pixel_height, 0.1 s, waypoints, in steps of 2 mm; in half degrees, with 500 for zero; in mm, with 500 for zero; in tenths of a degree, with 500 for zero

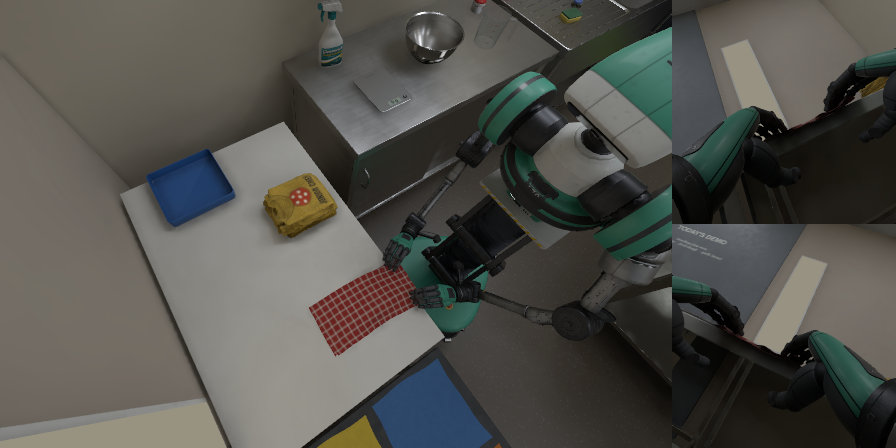R 267 1119 368, -44 40 -80, -29 -91 -30, 60, tips 15 9 124, 21 84 125, 4 85 125, -13 85 122, -28 87 109. L 332 1120 270, -92 39 -10, 37 92 15, 61, tips 15 -9 124, 21 -85 125, 4 -86 125, -12 -86 121, -28 -87 109. Base. Camera 1916, 5 90 43, 100 -5 0

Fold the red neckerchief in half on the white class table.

R394267398500500500499t500500500i500500500m500499501r500500500l500500500 L414294397501500499499t500500500i500500500m500504501r499502500l500500500 B500500499
